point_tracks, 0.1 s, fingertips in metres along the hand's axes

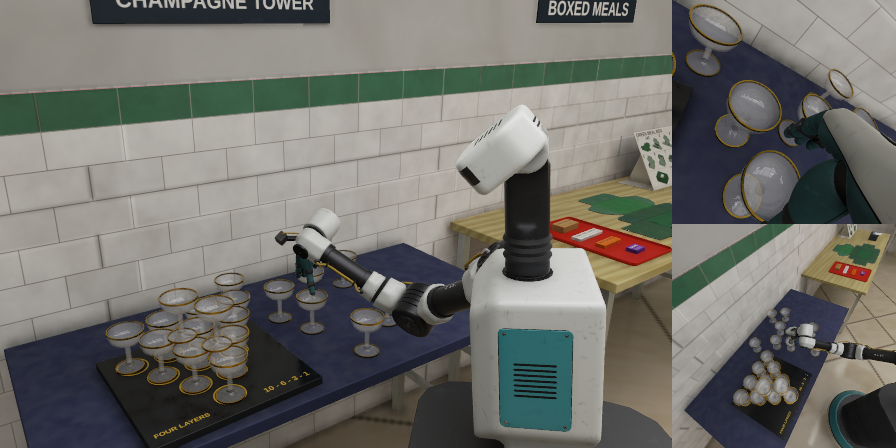R -82 158 1571, 0 94 33, -32 -31 89, 96, tips 15 -12 123, 21 105 125, 4 107 125, -13 107 122, -28 104 102. Base. Camera 825, 0 -94 -33
0: (304.5, 239.9, 1.532)
1: (311.2, 289.9, 1.519)
2: (299.4, 272.7, 1.623)
3 thumb: (0.015, -0.012, 0.123)
4 index: (0.021, 0.105, 0.125)
5 middle: (0.004, 0.107, 0.125)
6 ring: (-0.013, 0.107, 0.122)
7 little: (-0.028, 0.104, 0.102)
base: (0.000, 0.000, 0.000)

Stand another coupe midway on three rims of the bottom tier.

0: (304.9, 240.4, 1.535)
1: (311.9, 290.2, 1.523)
2: (300.1, 273.0, 1.626)
6 ring: (-0.013, 0.106, 0.122)
